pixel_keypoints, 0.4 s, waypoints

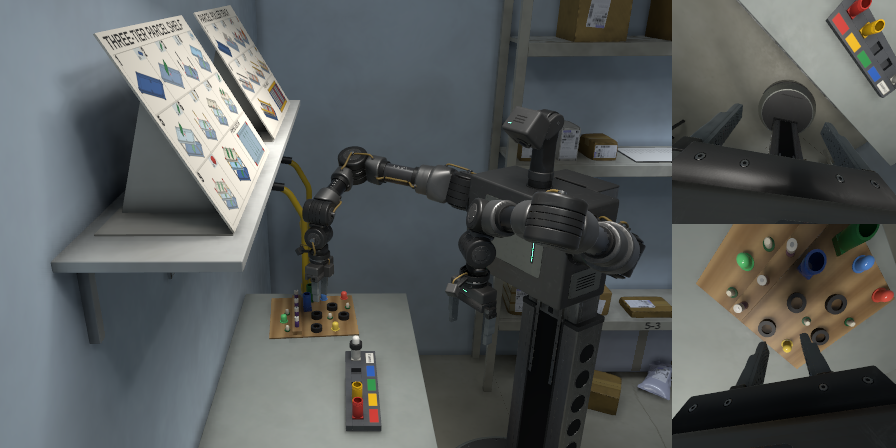R -51 229 1955, 1 93 37, 45 -33 83, 44. L 322 249 1447, 1 93 37, -50 -32 80, 110. Base. Camera 1060, -1 -93 -37

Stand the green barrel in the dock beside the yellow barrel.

R472534579469586578477575576 L636586500 B500500500
